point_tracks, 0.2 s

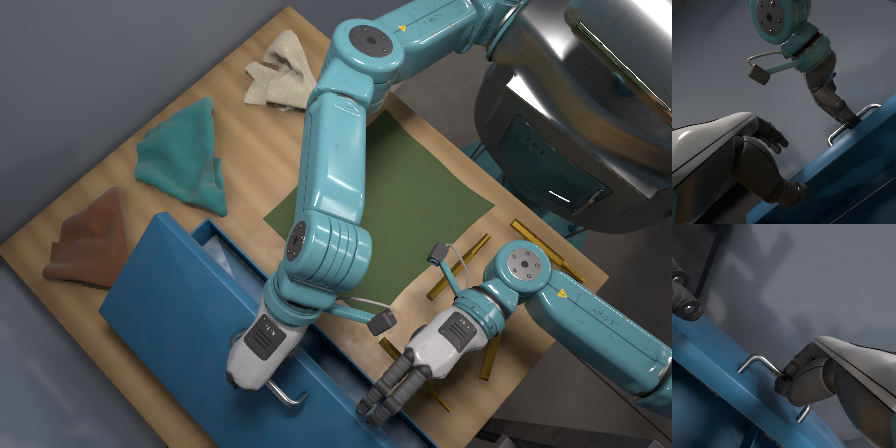R -87 177 689, -9 37 92, -69 64 -33, 0, tips 15 49 121, 17 56 124, 5 50 124. L 51 201 659, -62 71 33, 36 -12 93, 60, tips 15 -10 125, 21 -84 126, 4 -84 125. Base. Camera 1773, 1 -29 -96
0: (260.3, 351.3, 0.579)
1: (269.6, 361.5, 0.693)
2: (257.6, 373.3, 0.686)
3: (0.015, 0.049, 0.121)
4: (0.017, 0.056, 0.124)
5: (0.005, 0.050, 0.124)
10: (449.2, 327.9, 0.620)
11: (387.6, 381.7, 0.696)
12: (368.3, 408.9, 0.622)
13: (0.015, -0.010, 0.125)
14: (0.021, -0.084, 0.126)
15: (0.004, -0.084, 0.125)
base: (0.000, 0.000, 0.000)

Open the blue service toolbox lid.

0: (261.3, 349.8, 0.576)
1: (270.1, 360.5, 0.690)
2: (258.1, 372.4, 0.683)
3: (0.020, 0.073, 0.107)
4: (0.020, 0.036, 0.115)
5: (0.005, 0.043, 0.119)
10: (429.0, 336.7, 0.624)
11: (371.4, 391.5, 0.699)
12: (350.4, 419.3, 0.625)
